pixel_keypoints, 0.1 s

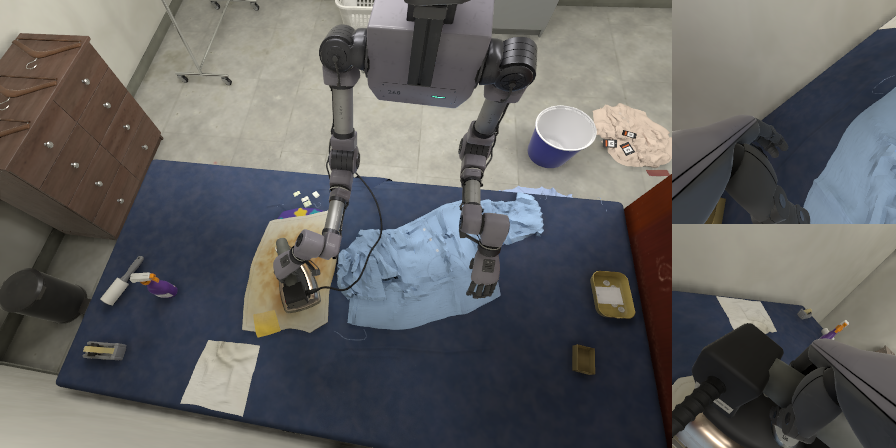R -158 189 1281, 9 42 90, -94 34 -7, 7, tips 15 30 122, 21 57 126, 5 46 121, -11 49 122, -31 60 110. L 442 181 1191, 8 42 90, 16 -90 40, 75, tips 15 -2 124, 25 -92 125, 5 -92 125, -15 -91 122, -37 -91 108. Base. Camera 1418, -8 -42 -90

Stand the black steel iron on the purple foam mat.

R444563490454578491450580491t504533486i498476490m500499499r500494498l500497499 L644566499634560500633606497t500500500i501500500m500499500r500500500l500500500 B500500500
